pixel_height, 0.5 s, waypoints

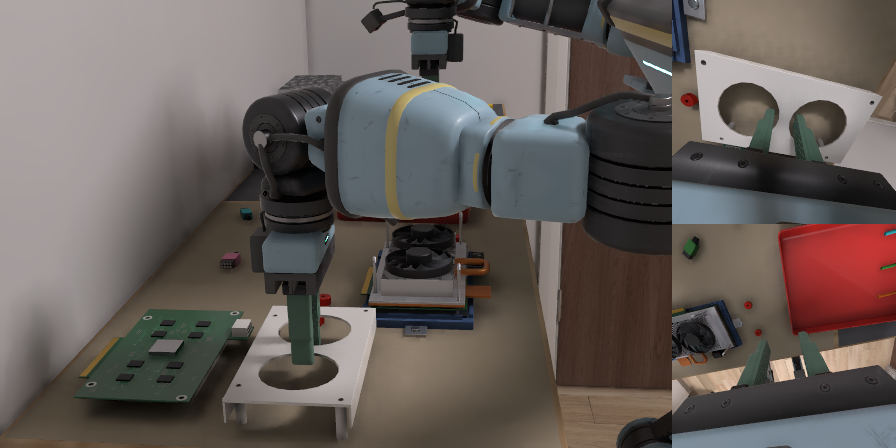R 126 242 1234, 0 100 0, 15 0 99, 39. L -43 366 765, 0 100 0, -14 0 -99, 26. Base. Camera 409, -1 31 95, 100 4 0

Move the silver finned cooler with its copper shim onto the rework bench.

R430115167 L305325060500501500500
